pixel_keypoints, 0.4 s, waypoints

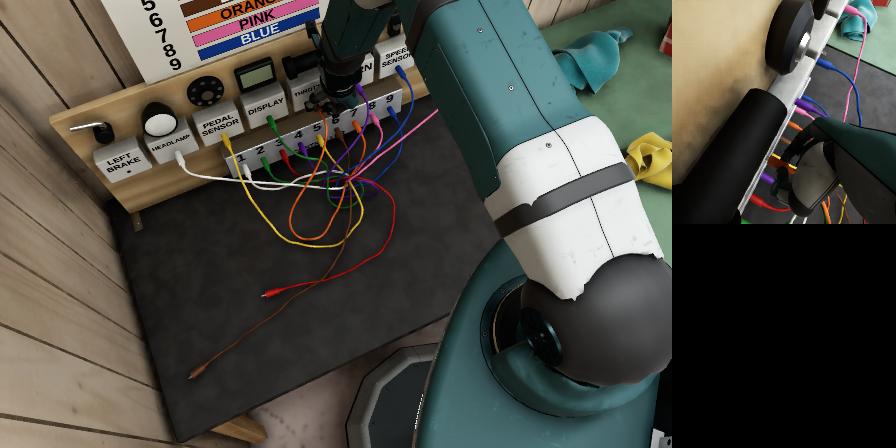R -40 -225 1023, -63 30 72, 75 -1 66, 0, tips 16 36 106, 19 56 108, 6 45 63. Base. Camera 990, -4 -44 -90

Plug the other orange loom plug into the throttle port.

R515281504474324504481326504t504519488i504483488m500500500 B501500500
